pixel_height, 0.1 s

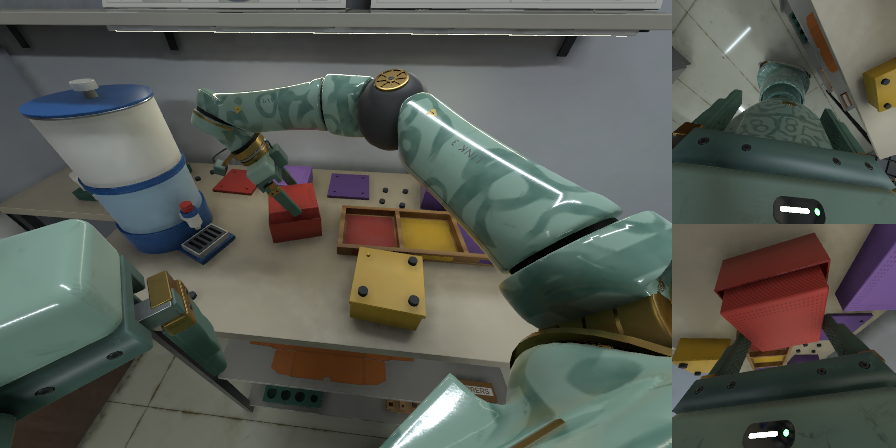R -99 324 444, 47 88 11, -21 0 98, 100. L -138 185 26, 0 100 0, 82 0 58, 110. Base. Head -35 43. Camera 412, 0 68 73, 100 0 0

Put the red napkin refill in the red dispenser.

R293199076500500500498 L108415227 B500500500
